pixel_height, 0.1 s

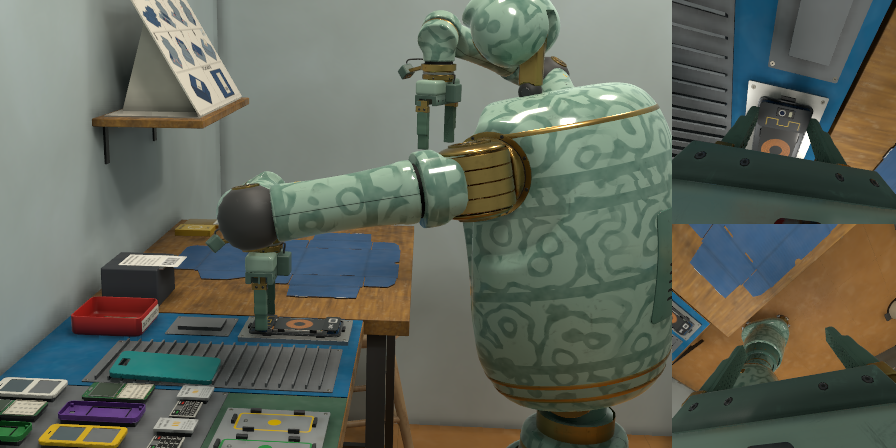R 204 255 1849, 0 100 0, 52 0 85, 110. L -120 520 1528, 0 100 1, 10 -1 100, 68. Base. Camera 548, 0 23 97, 100 -1 0

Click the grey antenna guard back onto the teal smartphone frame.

R436139293 L264314028500500500510 B500500500
